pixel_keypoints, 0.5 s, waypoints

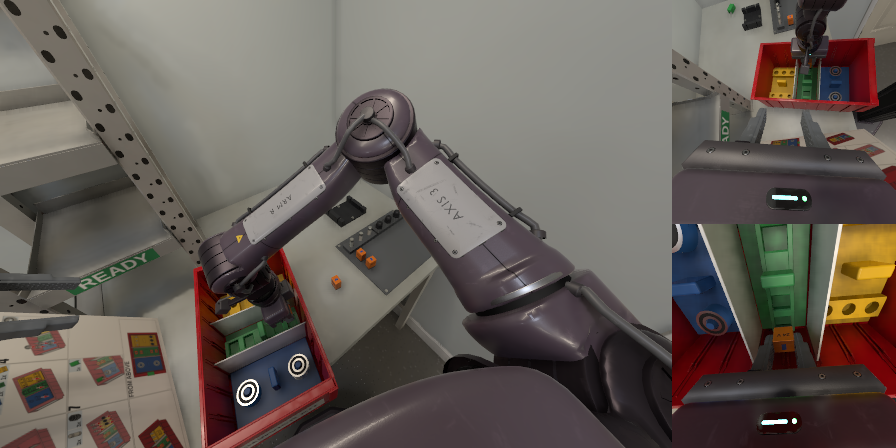R -125 224 578, 19 62 76, -44 -64 63, 27. L -386 112 322, 46 22 86, 46 77 -44, 50. Base. Head -24 45. Camera 644, 0 -70 -71

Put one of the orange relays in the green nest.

R432603511452636525450625495 L097628500229651500232583500 B500500500 E501500
